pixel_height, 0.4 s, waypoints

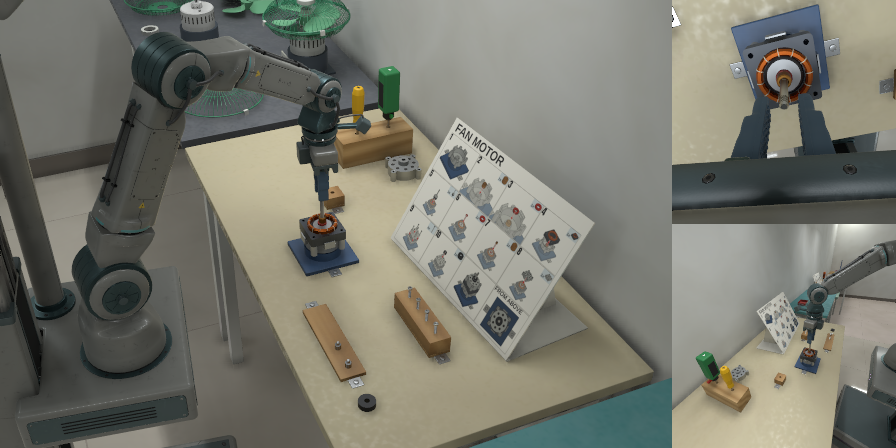R -38 948 1416, 1 100 0, 23 0 -97, 23. Base. Camera 1112, -1 59 81, 100 1 0

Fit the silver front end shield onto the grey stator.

R320182181500500501517
